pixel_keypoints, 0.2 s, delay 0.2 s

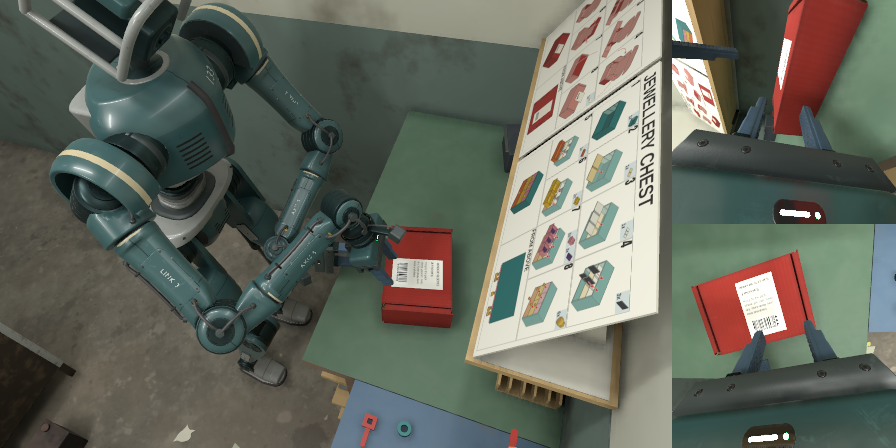R 113 92 1011, 49 58 65, -19 80 -57, 55. L 68 77 1133, 100 7 -6, 1 57 82, 47. Base. Camera 1041, -11 -58 -81

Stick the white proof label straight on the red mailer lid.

R506529477545551467539598466 L477519509525536511526512507 B500500500
